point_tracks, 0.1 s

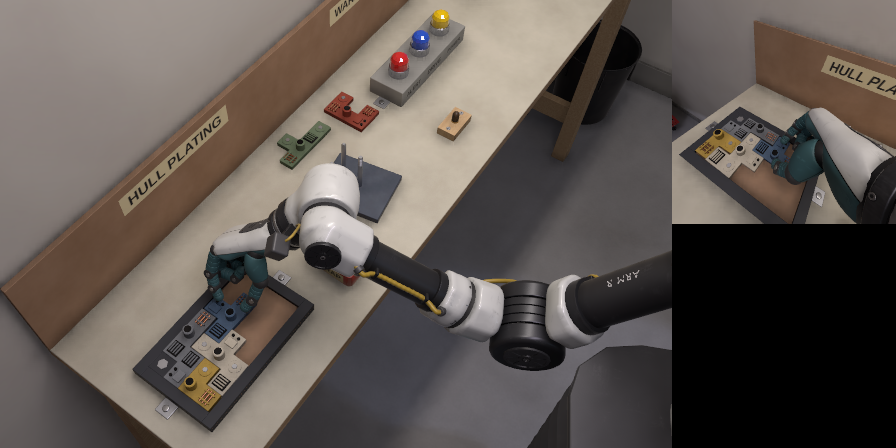R -146 104 1008, -19 84 50, -91 -34 24, 15, tips 15 26 124, 15 68 125, 6 43 72, -10 41 64, -21 39 59. Base. Camera 945, 0 -57 -82
0: (241.7, 225.3, 0.948)
1: (242.4, 301.8, 1.004)
2: (220.6, 292.7, 1.012)
3: (0.015, 0.026, 0.124)
4: (0.015, 0.068, 0.125)
5: (0.006, 0.043, 0.072)
6: (-0.010, 0.041, 0.064)
7: (-0.021, 0.039, 0.059)
base: (0.000, 0.000, 0.000)

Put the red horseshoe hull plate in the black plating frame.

0: (246.1, 214.9, 0.937)
1: (243.4, 292.5, 0.993)
2: (222.5, 281.9, 1.003)
5: (0.006, 0.043, 0.074)
6: (-0.010, 0.041, 0.066)
